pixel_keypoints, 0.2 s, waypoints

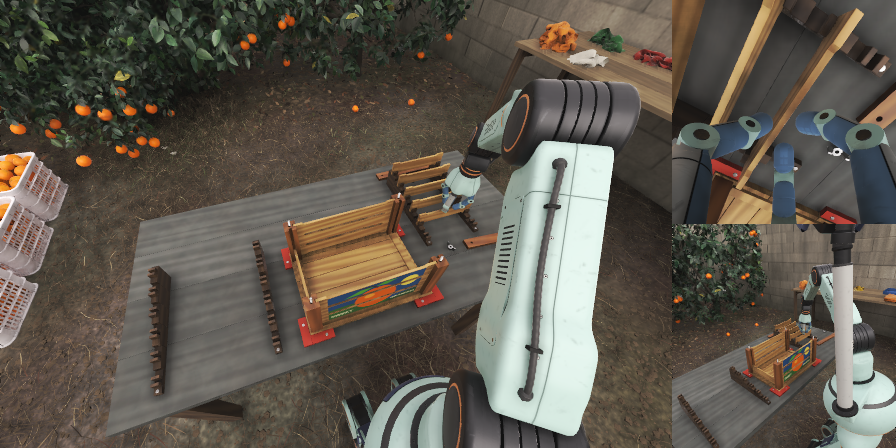R 367 -62 849, -2 57 82, 32 78 -53, 23, tips 0 -19 147, 18 10 147, -17 9 147. Base. Head -18 52. Camera 721, 0 -62 -79

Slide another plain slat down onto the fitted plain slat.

R625438518607470512612481519t500505500i495498500m505497500 B500500500 E500500
